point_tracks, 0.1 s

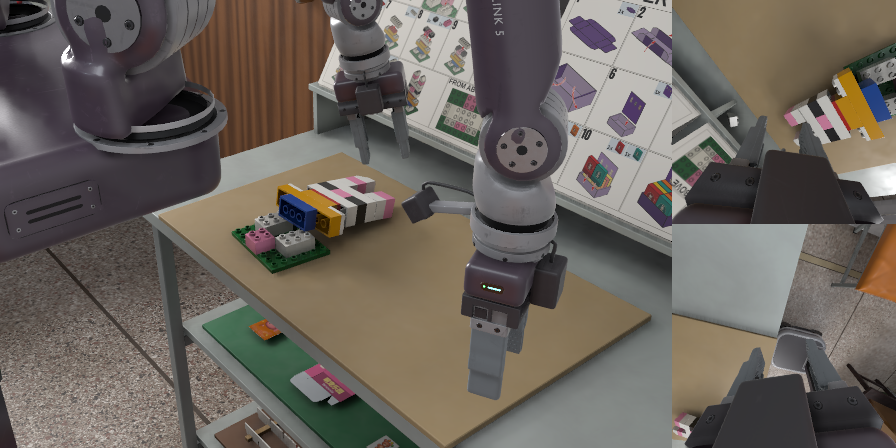R 145 122 746, 0 87 50, -44 45 -78, 60. L 70 -107 1195, 22 84 50, -97 13 20, 47. Base. Camera 639, -1 -87 -50
0: (509.3, 245.1, 0.686)
1: (507.7, 333.8, 0.777)
2: (482.3, 385.2, 0.714)
10: (367.0, 72.2, 1.135)
11: (360.9, 152.6, 1.202)
12: (406.5, 145.7, 1.188)
base: (0.000, 0.000, 0.000)

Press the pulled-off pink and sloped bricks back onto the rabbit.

0: (509.5, 245.4, 0.686)
1: (507.9, 333.9, 0.777)
2: (482.5, 385.4, 0.715)
10: (366.3, 73.1, 1.145)
11: (357.9, 155.3, 1.204)
12: (402.6, 144.7, 1.205)
